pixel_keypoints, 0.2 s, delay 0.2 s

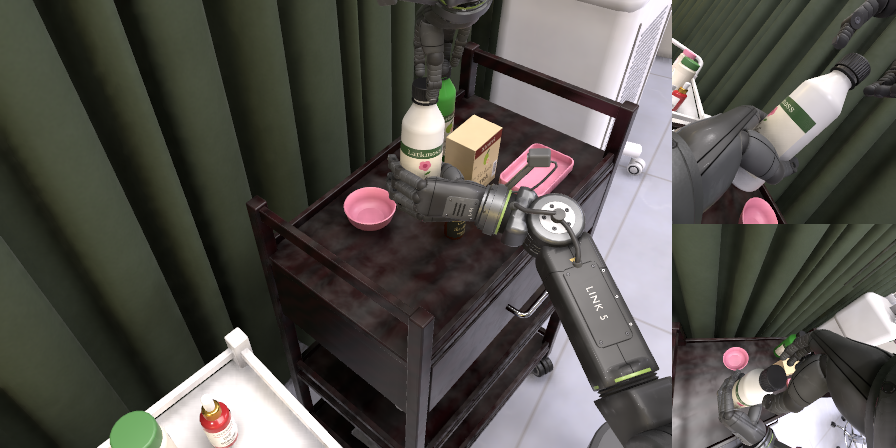R 108 -168 698, 1 78 62, -2 -62 78, 51, tips 13 7 104, 18 71 105, 3 71 105, -11 72 102, -22 71 93. L 95 -85 797, -49 -59 63, 86 -25 44, 16, tips 13 -24 102, 17 -61 105, 3 -44 103, -10 -58 102, -23 -58 91. Camera 1440, -8 -68 -73

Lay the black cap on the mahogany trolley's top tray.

R597140499592312503585275497t500503500i500498500m500498500r500499500l499500499 L626482500576401496564406504t500471489i501507499m502513493l502503500
